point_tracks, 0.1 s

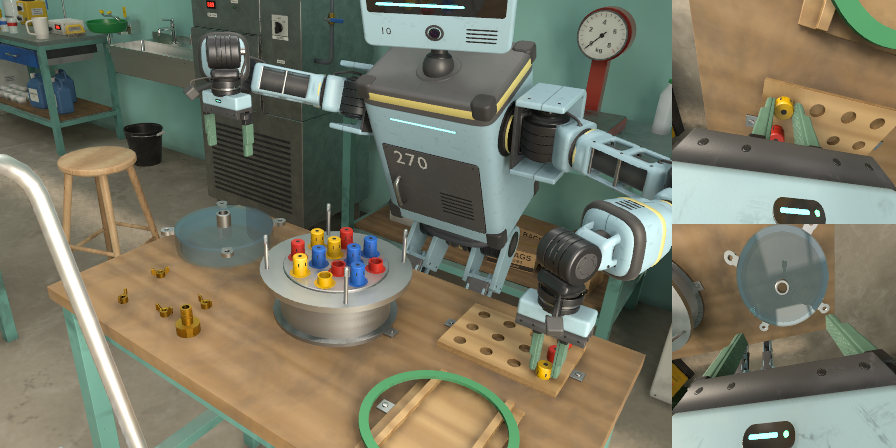R -244 -181 1350, -1 90 43, -79 -28 55, 110. L 350 236 984, -2 90 43, -80 -27 54, 25. Base. Camera 1522, 1 -90 -43
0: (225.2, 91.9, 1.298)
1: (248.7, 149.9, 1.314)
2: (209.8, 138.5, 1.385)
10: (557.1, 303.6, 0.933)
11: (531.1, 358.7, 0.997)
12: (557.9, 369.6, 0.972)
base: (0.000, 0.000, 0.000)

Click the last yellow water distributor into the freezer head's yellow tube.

0: (225.3, 91.8, 1.298)
1: (248.8, 149.8, 1.313)
2: (209.8, 138.4, 1.385)
10: (557.8, 300.4, 0.930)
11: (534.6, 357.0, 0.991)
12: (555.5, 365.4, 0.972)
